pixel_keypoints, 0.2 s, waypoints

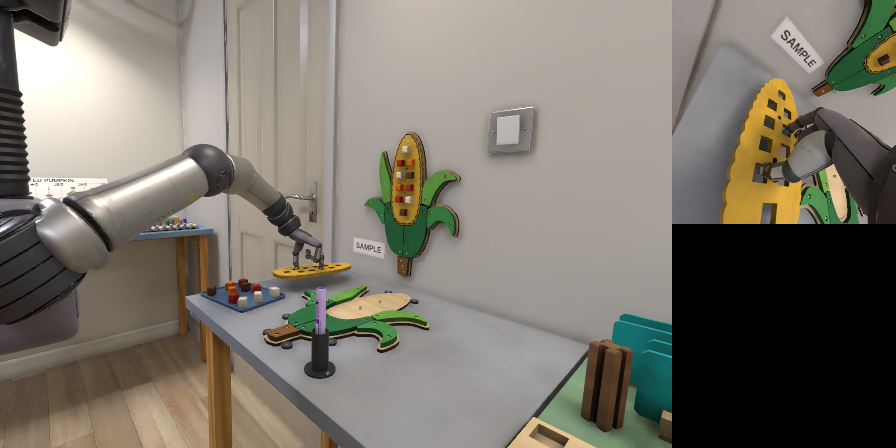R -74 120 922, -2 99 13, 99 0 17, 31, tips 13 9 105, 12 68 105, 5 38 52, -8 35 48. Base. Camera 286, 2 -99 -13

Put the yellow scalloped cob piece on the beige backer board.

R486494446478562448492562446t501516498i502484498m500500500r500500500
